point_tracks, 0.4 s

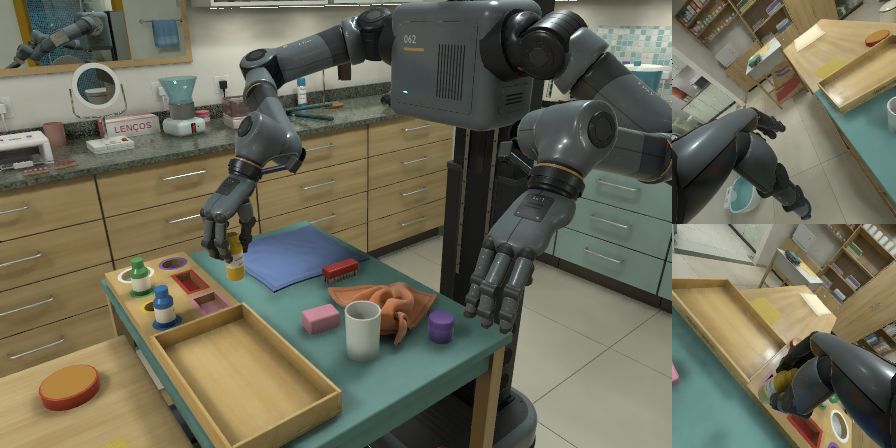R -190 49 947, 2 92 39, -62 32 -71, 26, tips 16 23 124, 25 65 125, 6 66 125, -13 42 57. L 214 89 651, 1 92 39, 71 -29 64, 96, tips 17 13 122, 29 -106 123, 6 -107 125, -18 -107 121. Base. Camera 544, -2 -92 -39
0: (225.7, 188.1, 0.901)
1: (241.7, 245.1, 0.964)
2: (222.6, 253.9, 0.931)
3: (0.016, 0.023, 0.124)
4: (0.025, 0.065, 0.125)
5: (0.006, 0.066, 0.125)
6: (-0.013, 0.042, 0.057)
10: (515.4, 204.8, 0.604)
11: (524.8, 276.6, 0.688)
12: (479.3, 310.8, 0.614)
13: (0.017, 0.013, 0.122)
14: (0.029, -0.106, 0.123)
15: (0.006, -0.107, 0.125)
16: (-0.018, -0.107, 0.121)
base: (0.000, 0.000, 0.000)

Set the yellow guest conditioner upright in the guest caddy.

0: (165.8, 190.8, 0.893)
1: (182.4, 249.6, 0.951)
2: (167.8, 255.7, 0.928)
3: (0.018, 0.039, 0.120)
4: (0.024, 0.057, 0.123)
5: (0.006, 0.059, 0.122)
6: (-0.013, 0.041, 0.058)
10: (515.7, 204.7, 0.604)
11: (525.1, 276.5, 0.688)
12: (479.6, 310.6, 0.614)
